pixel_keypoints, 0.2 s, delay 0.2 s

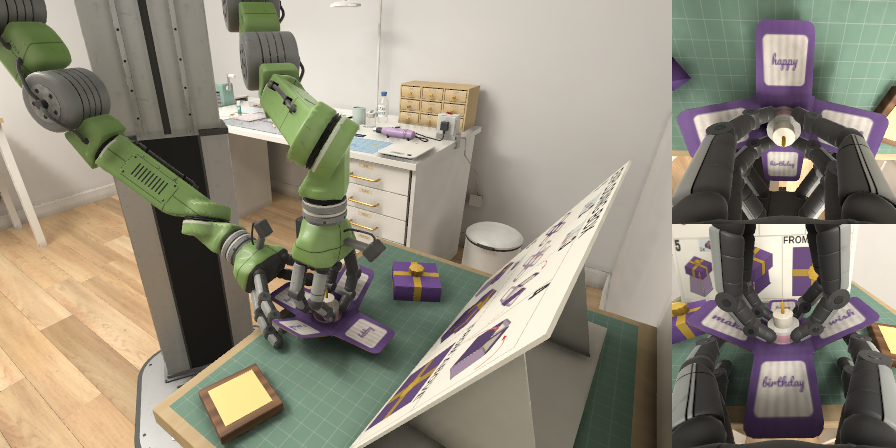R -41 132 622, 76 55 -34, -59 37 -72, 126, tips 18 -74 147, 18 74 147, -18 74 147, -18 -74 147. L -14 123 596, 0 89 45, -59 37 -72, 15, tips 19 15 145, 18 -16 145, -18 -16 145, -18 15 145. Base. Camera 1225, -1 -89 -45

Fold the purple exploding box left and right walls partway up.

R419556502498588502440660502t500500500i500500500m500500500r500500500 L487533515486638523494628504t499495499i501509496m501508497r500491497 B500500500
